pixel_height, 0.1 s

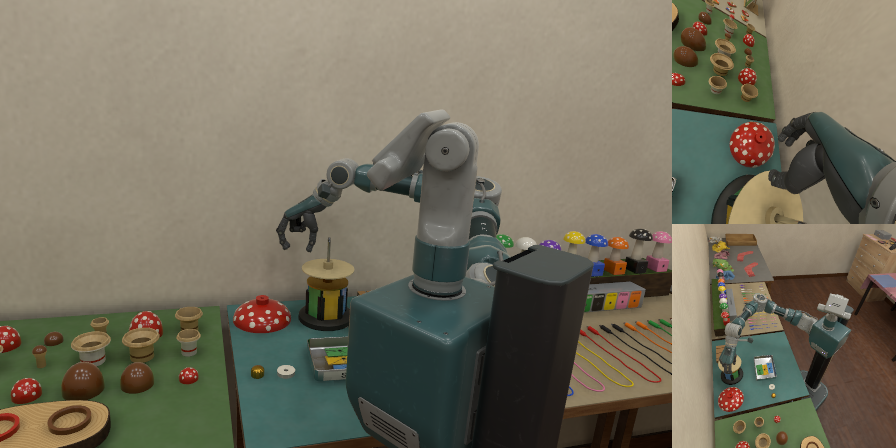R -78 433 1243, -1 100 -1, -97 -1 26, 46, tips 15 17 124, 24 77 125, 6 78 125, -10 40 66, -21 39 60. Base. Camera 653, 1 29 96, 100 -5 0

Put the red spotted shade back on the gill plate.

R284258180501500500501t500500500m500500500r500500500l500500500 B500500500
